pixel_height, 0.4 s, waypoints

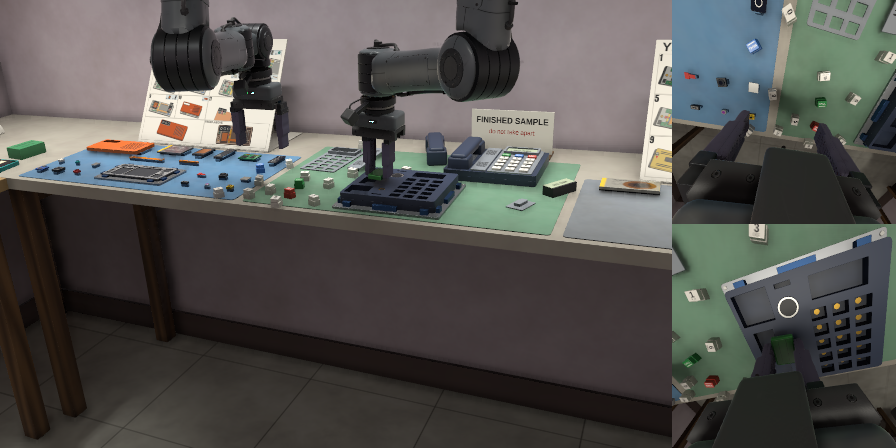R 63 441 1371, -2 100 5, 86 4 -51, 29. L -181 392 1469, 0 100 0, 91 0 -42, 94. Base. Camera 494, -2 38 93, 100 6 0

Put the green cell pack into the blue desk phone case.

R368170047501488501496 L261139101500500500500 B500500500
